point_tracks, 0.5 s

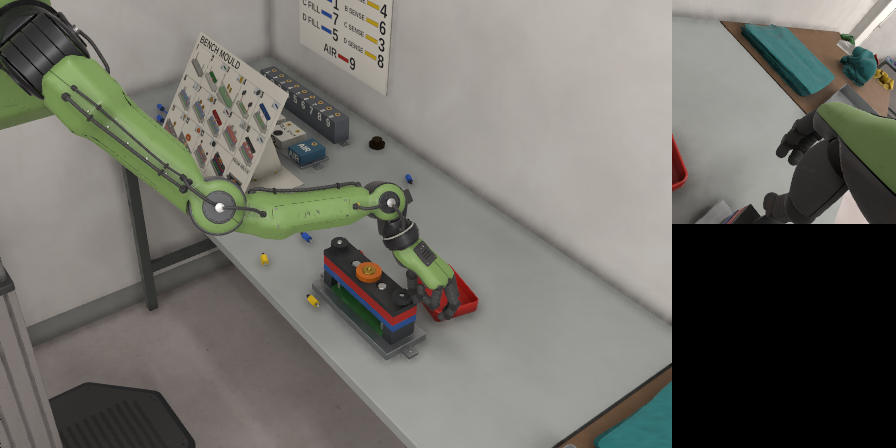R 169 146 1411, -3 80 60, 83 36 -44, 42, tips 17 23 123, 24 80 126, 6 80 125, -10 40 66. Base. Camera 1085, 2 -80 -60
0: (434.3, 251.7, 1.339)
1: (412.6, 295.8, 1.424)
2: (442.4, 309.5, 1.397)
3: (0.017, 0.023, 0.123)
4: (0.024, 0.080, 0.126)
5: (0.006, 0.080, 0.125)
6: (-0.010, 0.040, 0.066)
base: (0.000, 0.000, 0.000)

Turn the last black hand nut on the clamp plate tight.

0: (424.7, 258.3, 1.326)
1: (401.7, 300.0, 1.417)
2: (435.2, 318.8, 1.380)
3: (0.010, 0.011, 0.124)
4: (0.024, 0.079, 0.126)
6: (-0.010, 0.040, 0.065)
base: (0.000, 0.000, -0.001)
